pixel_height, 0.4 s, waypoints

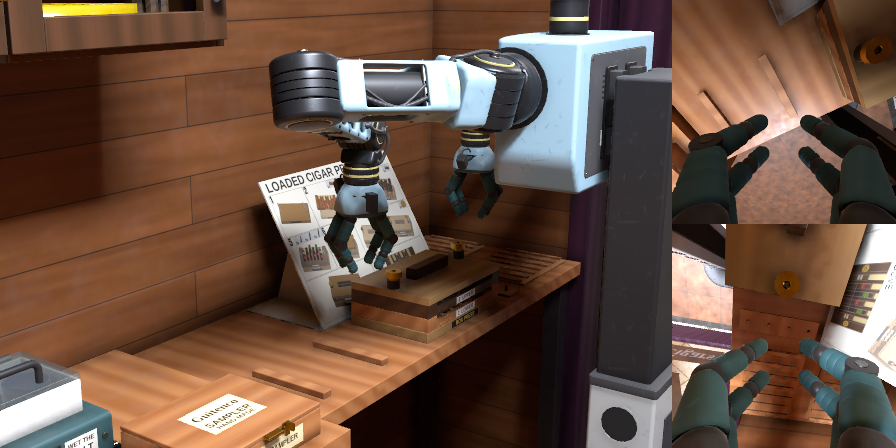R 280 452 1861, -1 100 -1, -90 0 44, 30, tips 19 -23 131, 19 23 131, -19 23 131, -19 -23 131. L 38 447 1482, 0 100 0, 91 0 42, 30, tips 18 23 131, 19 -23 131, -19 -23 131, -19 23 131. Base. Camera 617, 0 25 97, 100 1 0

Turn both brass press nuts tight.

R499202171501466500501t500500500i500500500m500500500r500499500 L359260169500500500501t500501500i500500500m500500500r500501500 B500500500
